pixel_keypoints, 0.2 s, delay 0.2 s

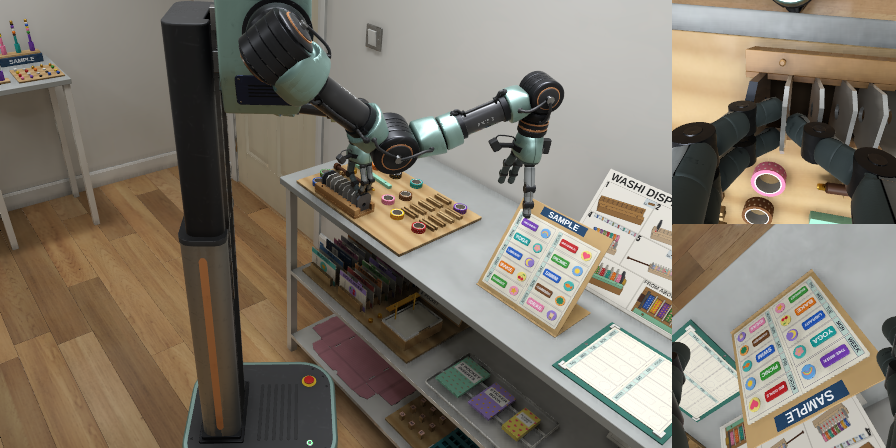R 401 -68 1300, -4 84 54, -5 -55 84, 126, tips 0 -75 146, 12 74 147, -12 74 147. L 69 -103 1739, 2 88 47, -63 -36 69, 1, tips 0 9 145, 12 -8 147, -12 -9 147. Base. Camera 943, 4 -84 -55

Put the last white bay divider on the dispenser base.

R690380500689479500669430500 L522390500519445502525449498t500503499i500496499m500498499 B500500500
